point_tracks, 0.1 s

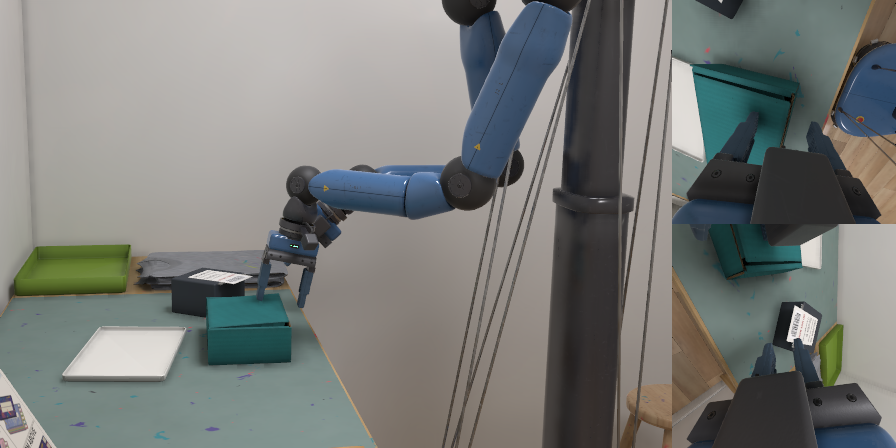R -111 62 1892, -74 67 -1, -65 -72 -24, 28. L -107 142 1749, -22 97 14, 96 19 20, 70. Base. Camera 527, 2 -98 -18
0: (324.5, 214.3, 1.893)
1: (289.6, 260.7, 1.898)
2: (274.4, 244.4, 1.886)
10: (293.3, 236.4, 1.732)
11: (302.6, 300.0, 1.758)
12: (257.2, 291.8, 1.740)
base: (0.000, 0.000, 0.000)

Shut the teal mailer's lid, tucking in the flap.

0: (324.5, 214.6, 1.893)
1: (289.4, 260.9, 1.898)
2: (274.3, 244.5, 1.886)
10: (293.5, 241.8, 1.734)
11: (302.9, 305.3, 1.759)
12: (257.6, 297.3, 1.741)
